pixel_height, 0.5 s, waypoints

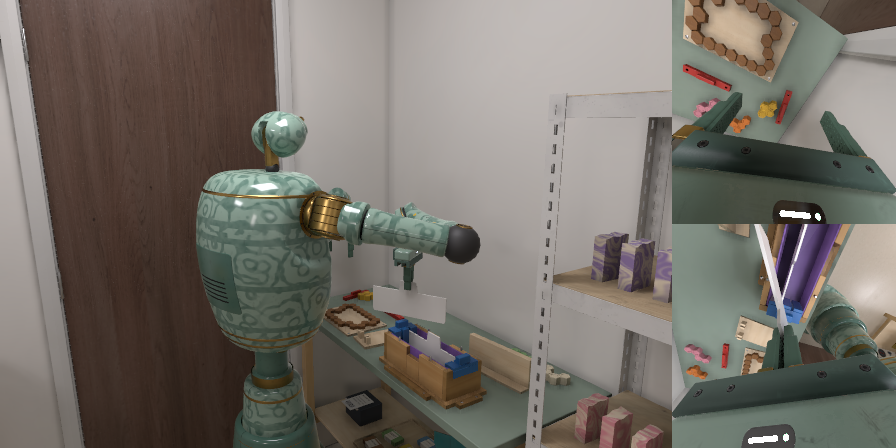R 207 502 1413, 0 100 1, -50 1 -87, 3. L 4 520 1880, 0 100 0, -68 0 73, 110. Base. Camera 747, 0 21 98, 100 2 0

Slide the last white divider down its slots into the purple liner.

R425301231499558500497 L339250226500500500500 B500500500
